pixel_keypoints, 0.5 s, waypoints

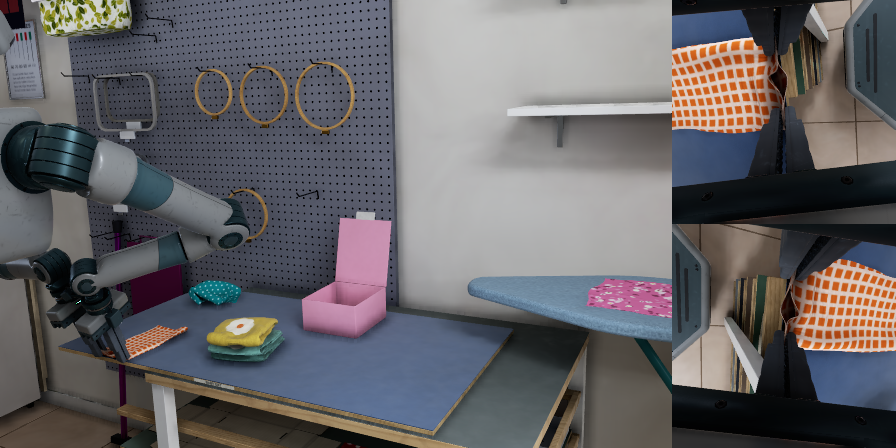R -539 333 1670, 14 81 57, 46 -56 69, 2. L -614 327 1714, 30 87 39, -44 49 -75, 5. Base. Camera 657, -4 -98 -20

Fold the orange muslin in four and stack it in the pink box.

R271642500285696501289690498 L243629501260691499270680502 B500500500
